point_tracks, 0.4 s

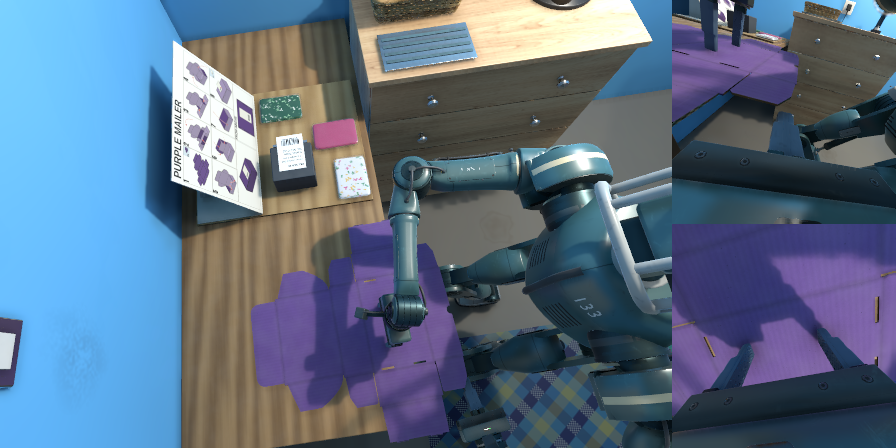R 129 257 993, -9 37 93, -17 -92 35, 89. L 327 401 974, -25 -82 51, 97 -26 5, 0. Base. Camera 1822, -5 -35 -94
0: (396.0, 316.1, 0.882)
1: (389.8, 345.0, 0.974)
2: (380.8, 301.9, 1.013)
10: (486.2, 434.9, 0.913)
11: (468.7, 381.2, 0.975)
12: (461.1, 383.4, 0.974)
base: (0.000, 0.000, 0.000)

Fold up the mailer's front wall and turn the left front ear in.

0: (395.7, 317.5, 0.893)
1: (389.8, 345.8, 0.985)
2: (380.9, 302.8, 1.023)
10: (478.7, 407.4, 0.900)
11: (461.6, 355.4, 0.969)
12: (453.6, 357.6, 0.968)
